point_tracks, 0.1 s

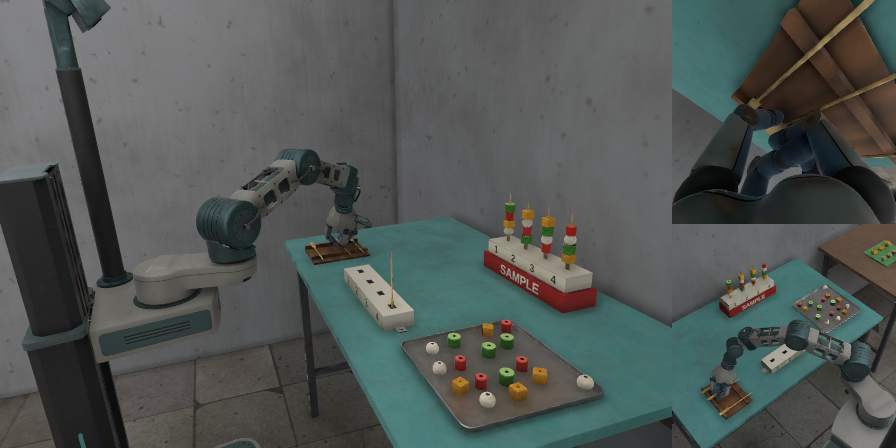R 15 63 1646, -7 72 69, -96 14 -24, 10, tips 0 -14 158, -13 0 134, 0 14 159, 23 0 98. Base. Camera 574, -6 -95 -29
0: (341.7, 216.2, 1.563)
1: (343.0, 239.8, 1.649)
2: (335.1, 241.0, 1.642)
3: (0.000, -0.014, 0.158)
4: (-0.013, 0.000, 0.134)
5: (0.000, 0.014, 0.159)
6: (0.023, 0.000, 0.098)
base: (0.000, 0.000, 0.000)

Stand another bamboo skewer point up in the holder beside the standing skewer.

0: (341.7, 216.2, 1.563)
1: (341.7, 240.0, 1.648)
2: (336.4, 240.8, 1.643)
3: (0.000, -0.014, 0.157)
4: (-0.015, 0.000, 0.132)
5: (0.000, 0.004, 0.155)
